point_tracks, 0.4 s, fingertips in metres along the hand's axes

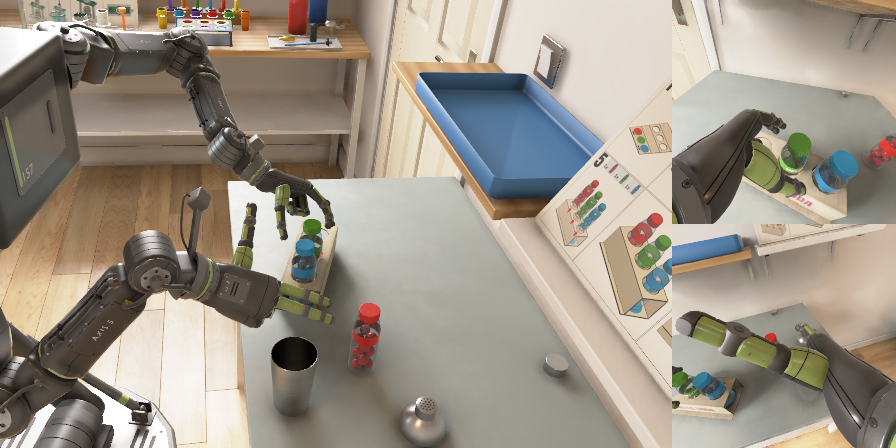R -102 108 975, 18 22 96, 93 27 -24, 96, tips 123 4 33, 26 143 97, 4 153 102, -10 38 59, -27 36 54. L -59 7 1261, 30 95 -7, -86 24 -46, 89, tips 15 5 124, 24 -99 125, 6 -99 126, -10 -40 61, -21 -39 55. Base. Camera 1610, 9 -82 -57
0: (245.2, 281.7, 0.860)
1: (236.4, 281.1, 0.989)
2: (303.9, 303.1, 0.961)
3 thumb: (0.123, 0.004, 0.033)
4 index: (0.026, 0.143, 0.097)
5 middle: (0.004, 0.153, 0.102)
6 ring: (-0.010, 0.038, 0.059)
7 little: (-0.027, 0.036, 0.054)
10: (288.0, 170.5, 1.270)
11: (281.5, 233.2, 1.236)
12: (328.8, 220.3, 1.286)
13 thumb: (0.015, 0.005, 0.124)
14 index: (0.024, -0.099, 0.125)
15 middle: (0.006, -0.099, 0.126)
16 ring: (-0.010, -0.040, 0.061)
17 little: (-0.021, -0.039, 0.055)
base: (0.000, 0.000, 0.000)

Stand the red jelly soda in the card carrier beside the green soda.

0: (245.1, 281.4, 0.860)
1: (236.3, 280.9, 0.989)
2: (303.8, 302.9, 0.961)
3 thumb: (0.122, 0.004, 0.033)
10: (282.9, 147.2, 1.270)
11: (275.2, 209.3, 1.235)
12: (323.6, 197.7, 1.285)
13 thumb: (0.015, 0.006, 0.125)
14 index: (0.024, -0.098, 0.126)
15 middle: (0.006, -0.100, 0.126)
16 ring: (-0.010, -0.040, 0.064)
17 little: (-0.022, -0.039, 0.059)
